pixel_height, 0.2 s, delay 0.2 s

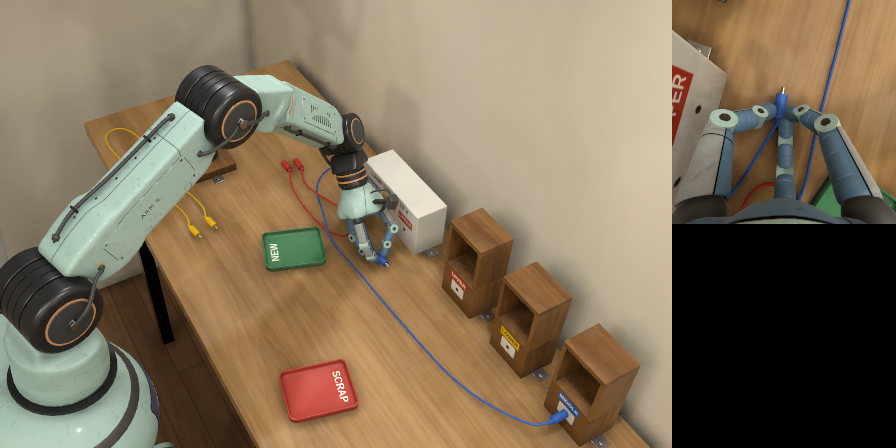R 70 1144 1063, 27 85 -45, -93 11 -34, 4, tips 0 -18 145, 7 3 146, -3 4 142. Base. Camera 1155, 0 71 71, 100 1 0

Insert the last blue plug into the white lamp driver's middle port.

R372245038499494501536t500533479i463479459m530480467 B500500500
